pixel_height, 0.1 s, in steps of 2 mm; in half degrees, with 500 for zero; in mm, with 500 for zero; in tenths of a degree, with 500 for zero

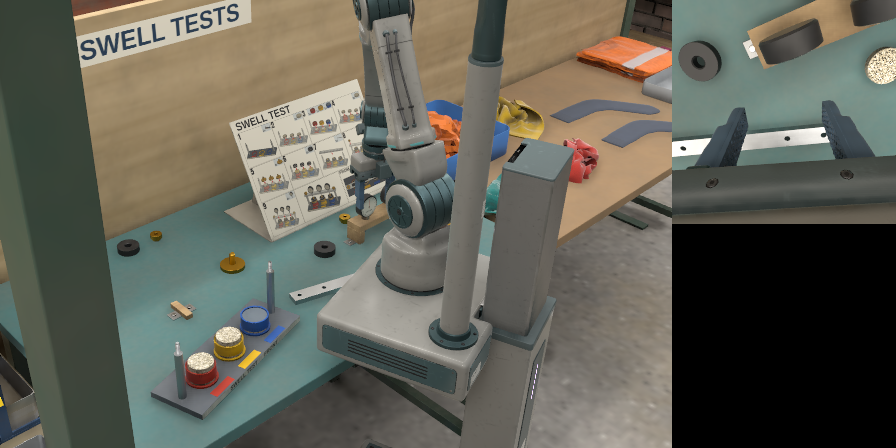R 110 995 1720, 0 100 -1, 89 1 46, 65. Base. Camera 1967, 1 53 85, 100 -2 0

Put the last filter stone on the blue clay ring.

R397199478501515500500
